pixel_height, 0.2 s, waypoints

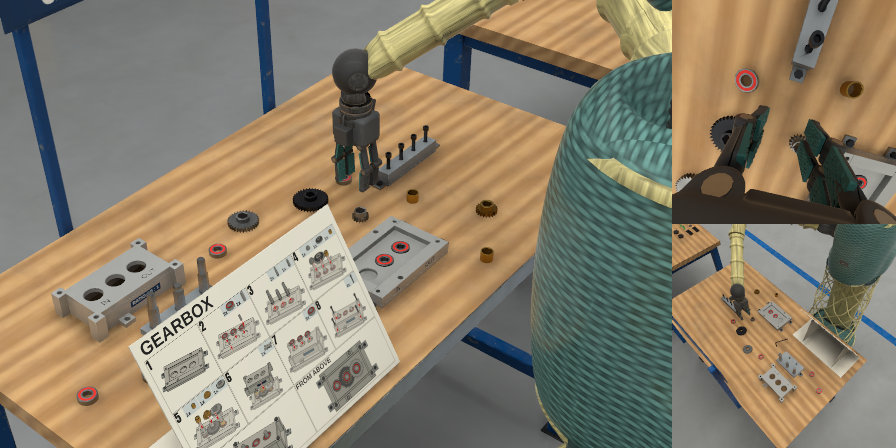R 15 1172 1716, 0 100 -1, 77 -1 -64, 48. Base. Camera 1242, -1 60 80, 100 2 0

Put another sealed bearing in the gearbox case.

R347156060501500500500 B500500500
